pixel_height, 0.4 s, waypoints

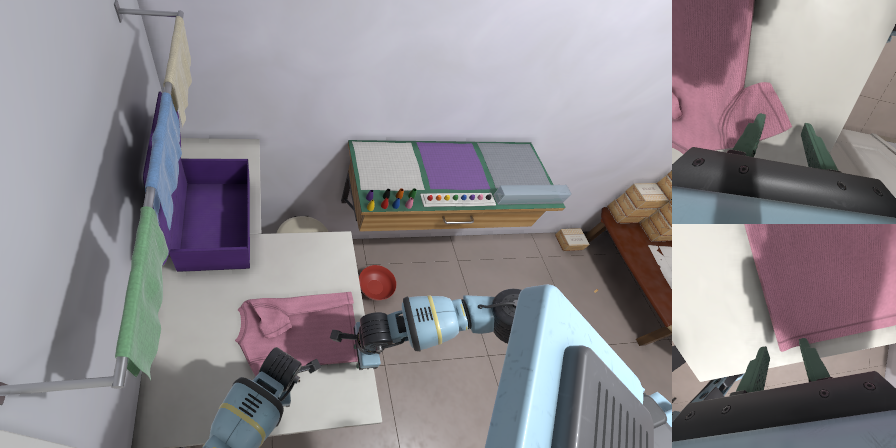R 214 1104 317, -1 100 1, -12 -1 99, 42. L -1 1103 221, -1 100 0, 12 0 -99, 51. Base. Camera 1139, 11 82 56, 99 -13 0

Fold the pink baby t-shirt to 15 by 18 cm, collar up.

R357357014 L278390015 B500500500
